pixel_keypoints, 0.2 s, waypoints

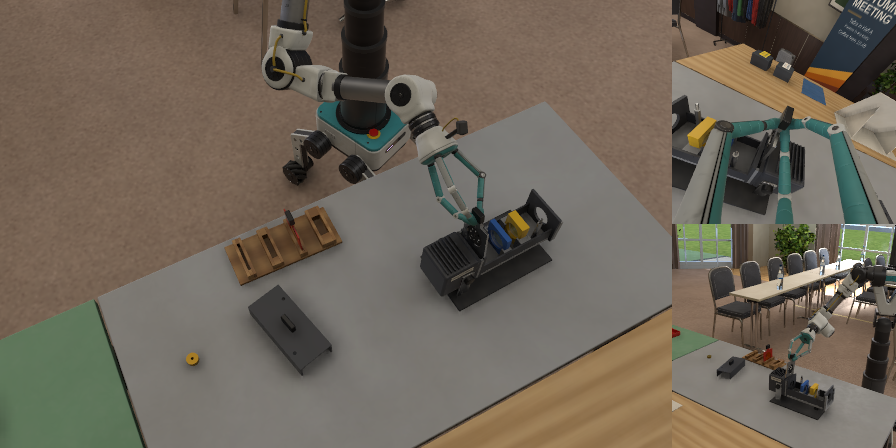R 278 -8 1256, 45 89 -10, -89 43 -16, 1, tips 0 -10 198, 5 5 198, -2 3 196. Base. Camera 1291, -3 -52 -85

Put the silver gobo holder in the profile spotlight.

R608415502642488502629499501t500517494i481486490m516490492 B500500500
